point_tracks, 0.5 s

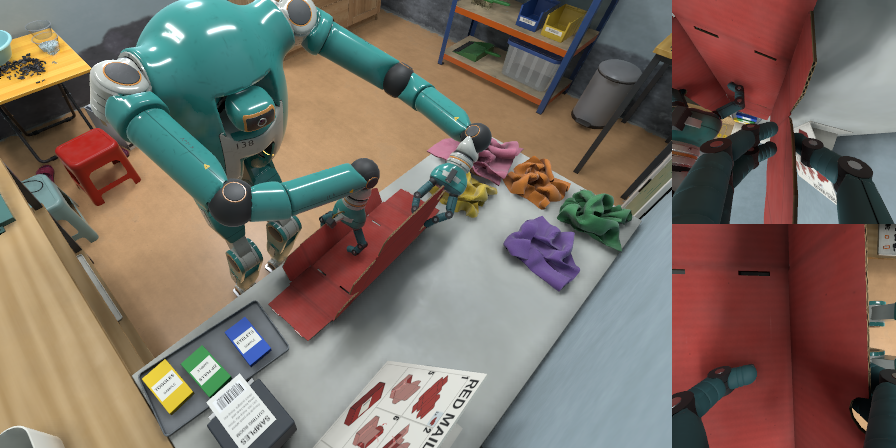R 10 52 1025, -23 71 67, -74 -58 35, 51, tips 0 -34 130, 12 34 134, -12 35 134. L 216 -13 942, -54 84 2, 83 53 -19, 12, tips 0 14 145, 12 -14 147, -12 -15 146. Base. Camera 1633, 2 -61 -79
0: (350.0, 209.8, 0.945)
1: (348.5, 250.4, 1.013)
2: (328.9, 234.6, 1.038)
3: (0.000, -0.034, 0.130)
4: (0.012, 0.034, 0.134)
5: (-0.012, 0.035, 0.134)
10: (449.3, 176.6, 0.939)
11: (428.3, 221.2, 0.939)
12: (417.1, 214.4, 0.945)
13: (0.000, 0.014, 0.145)
14: (0.012, -0.014, 0.147)
15: (-0.012, -0.015, 0.146)
base: (0.000, 0.000, 0.000)

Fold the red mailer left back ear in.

0: (350.7, 212.8, 0.950)
1: (349.7, 253.8, 1.017)
2: (328.3, 236.3, 1.044)
3: (0.000, -0.042, 0.134)
5: (-0.012, 0.031, 0.133)
10: (444.2, 172.6, 0.941)
11: (421.1, 216.1, 0.943)
12: (411.7, 210.2, 0.955)
13: (0.000, 0.011, 0.144)
